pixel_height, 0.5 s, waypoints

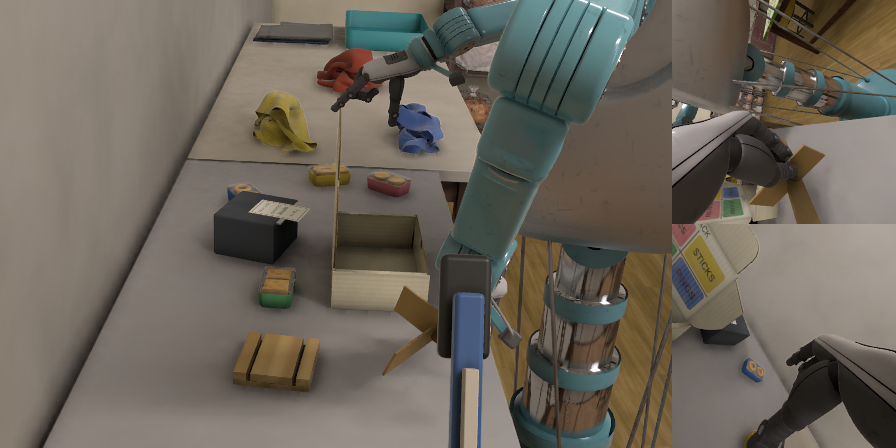R 75 447 1504, -32 93 17, -93 -27 -24, 72, tips 15 -12 123, 16 105 124, 6 44 74. L 180 557 931, -32 89 33, -62 6 -78, 0, tips 15 -42 124, 21 -53 126, 5 -54 125. Base. Camera 641, 2 41 91, 100 -5 0

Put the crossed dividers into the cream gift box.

R364113194500500500499t500500500i500500500m500499501 L430222163556477476500t504467483i498523488m500510495
